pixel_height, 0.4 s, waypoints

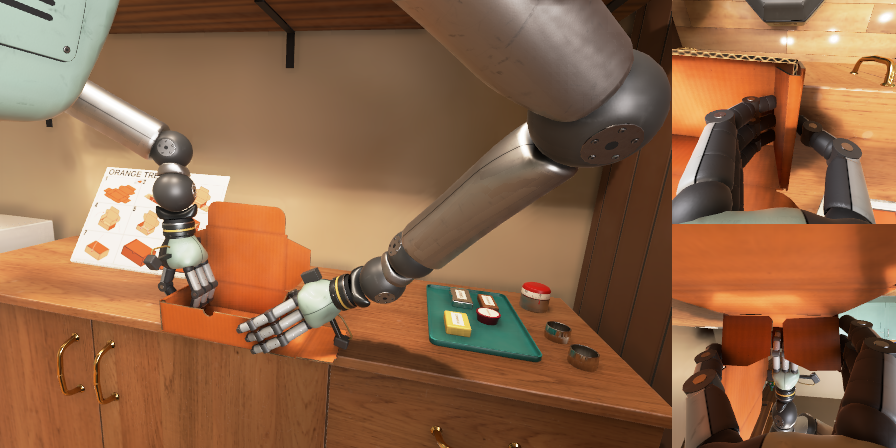R -104 313 607, -83 48 29, -29 9 -95, 126, tips 0 -81 142, 23 68 146, 0 66 146, -23 74 146. L -286 326 661, 9 100 -3, -96 9 26, 16, tips 0 18 143, 23 -16 145, 0 -16 145, -23 -15 145. Base. Camera 354, 1 21 98, 100 -6 0

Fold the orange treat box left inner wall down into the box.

R270315041500499500488t500505503i500500500m500496501r500500500 L185303029499501496484t500474488i500513496m500513497r500511497 B500500500
